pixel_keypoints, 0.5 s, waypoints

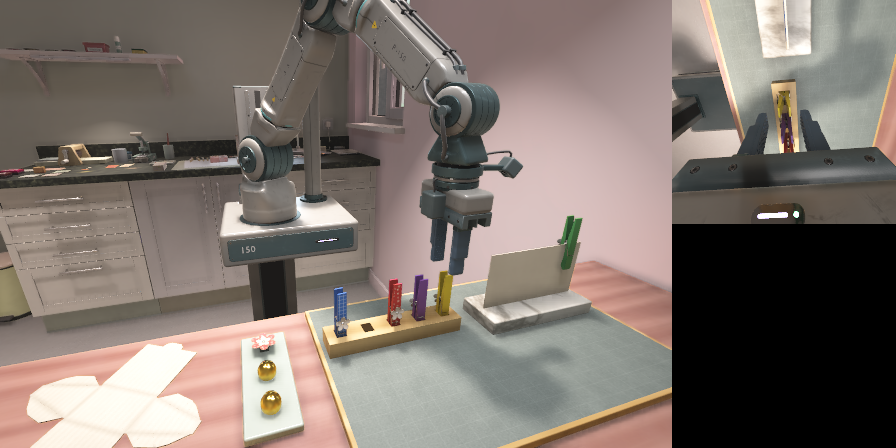R 176 57 514, 1 94 34, 28 32 -90, 40. Base. Camera 363, -1 -94 -33

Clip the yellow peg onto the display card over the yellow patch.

R617458510598554509620578510 B500500500
